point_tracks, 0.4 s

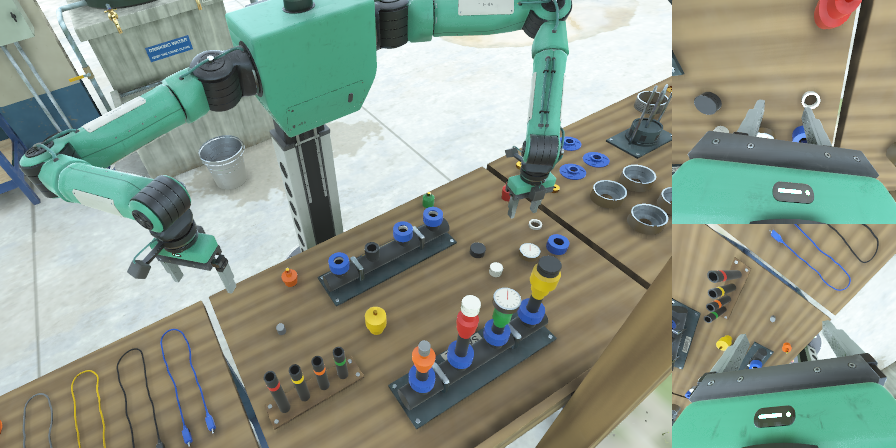R -260 110 852, 11 69 72, -95 -14 28, 110. L 522 -38 1216, 9 69 72, 97 -23 9, 56. Base. Camera 983, -11 -68 -72
0: (180.0, 238.7, 0.766)
1: (231.7, 285.1, 0.834)
2: (174.3, 273.6, 0.870)
10: (531.7, 176.6, 1.129)
11: (534.3, 206.4, 1.219)
12: (508.9, 212.5, 1.212)
base: (0.000, 0.000, 0.000)

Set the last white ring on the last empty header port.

0: (180.3, 238.7, 0.766)
1: (232.0, 285.0, 0.834)
2: (174.6, 273.5, 0.870)
10: (546.3, 185.6, 1.164)
11: (546.5, 212.4, 1.259)
12: (524.7, 221.3, 1.243)
